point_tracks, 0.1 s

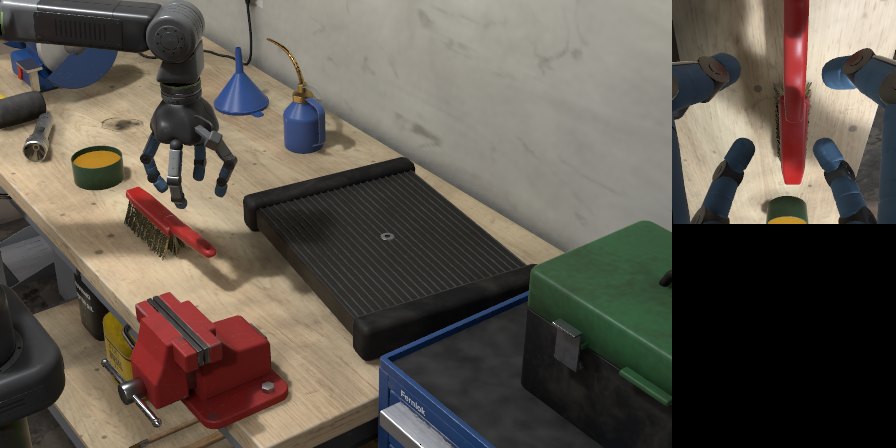R -225 -59 1722, 1 86 51, -98 -9 17, 74, tips 0 -47 147, 43 0 147, 0 43 147, -43 0 147. Camera 968, -1 -86 -51
0: (182.5, 113.8, 1.660)
1: (218.3, 187.2, 1.714)
2: (159.7, 182.1, 1.730)
3: (0.000, -0.047, 0.147)
4: (0.043, 0.000, 0.147)
5: (0.000, 0.043, 0.147)
6: (-0.043, 0.000, 0.147)

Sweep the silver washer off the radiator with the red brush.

0: (179.9, 121.8, 1.664)
1: (208.2, 194.4, 1.719)
2: (164.6, 191.1, 1.729)
3: (0.000, -0.039, 0.145)
4: (0.032, 0.000, 0.143)
5: (0.000, 0.032, 0.143)
6: (-0.032, 0.000, 0.143)
